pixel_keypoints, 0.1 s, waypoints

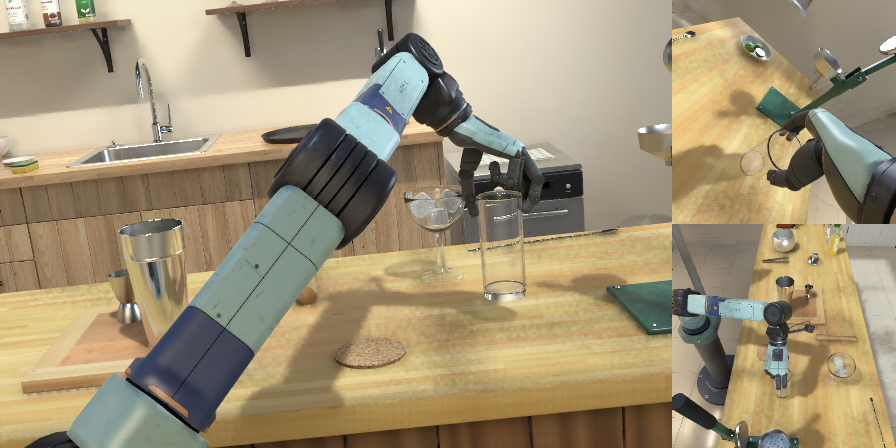R 233 -27 1255, 11 96 24, 99 -11 -2, 56, tips 16 11 125, 24 82 126, 6 82 125, -9 40 59, -21 39 54. Camera 469, -11 -97 -24

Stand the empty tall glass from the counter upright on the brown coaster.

R601358474586489475629482475t502530494i498484498m500485497r500500499l500500499
